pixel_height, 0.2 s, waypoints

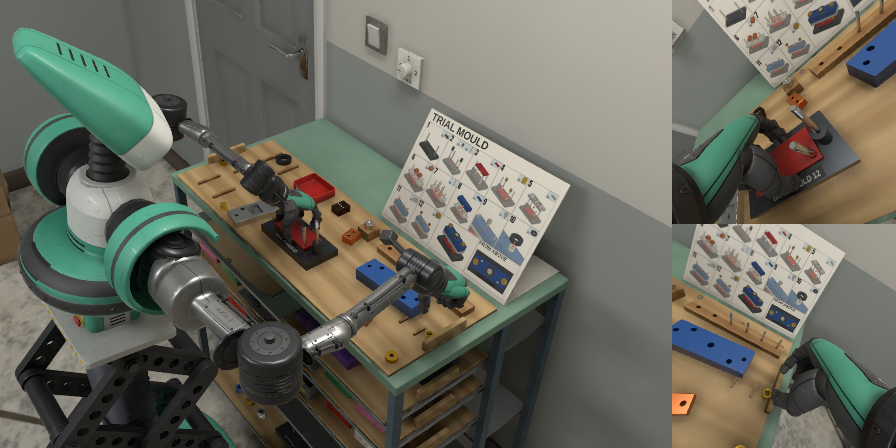R 198 1008 1054, -12 98 17, 80 -1 61, 15, tips 15 26 124, 16 68 125, 6 44 74, -10 40 66, -21 39 60. L -80 1077 1369, -2 100 1, -80 -1 -60, 49, tips 15 -13 124, 23 -77 125, 6 -77 125, -10 -43 56, -22 -42 51. Base. Camera 1121, 0 61 79, 100 0 0

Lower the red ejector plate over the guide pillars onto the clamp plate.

R432303113500500500501t500499500i500500500m500500500r500500500l500500500 L300233042500500501485t501481498i499510499m500509498r500500500l500500500
